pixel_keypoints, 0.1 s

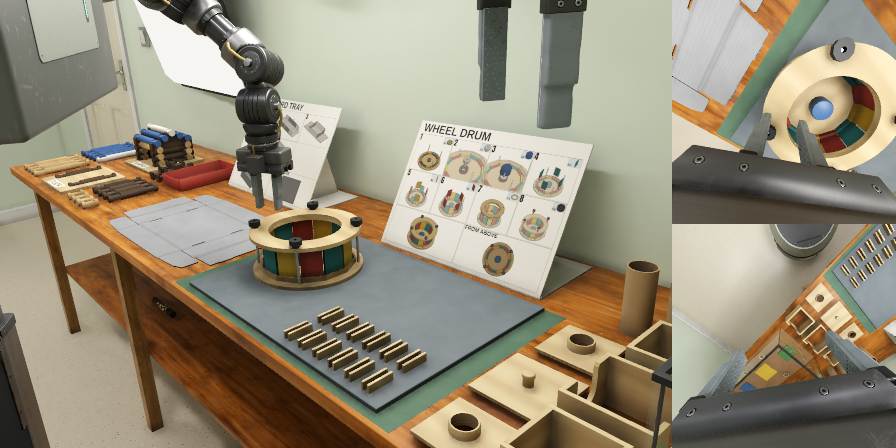R 140 -97 459, 6 93 35, -10 -35 93, 110. L -144 -45 1299, 6 93 35, 90 10 -43, 36. Base. Camera 552, -6 -93 -35

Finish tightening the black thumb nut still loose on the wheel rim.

R689097500 L434384508453464518427467499
